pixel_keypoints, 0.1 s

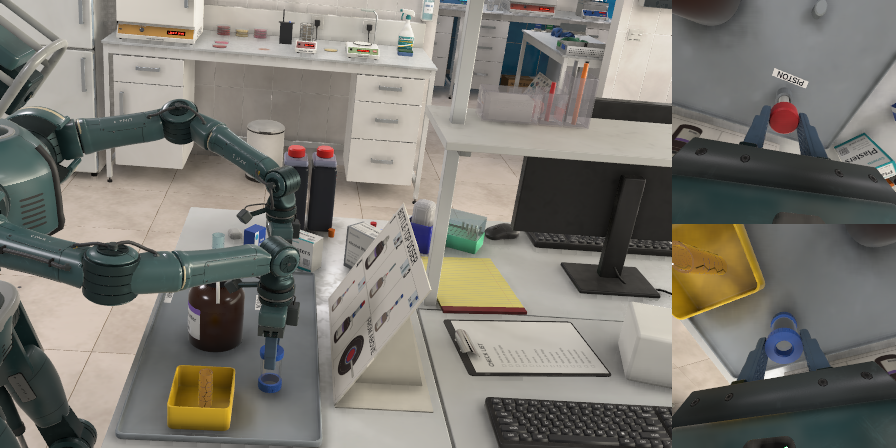R -122 249 1457, -9 92 39, 5 -39 92, 44. L -137 97 1760, -10 91 40, -18 -41 89, 37. Base. Camera 891, 9 -92 -39

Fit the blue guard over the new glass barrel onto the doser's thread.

R440583489436680491437655488 L444473494440538492442552495
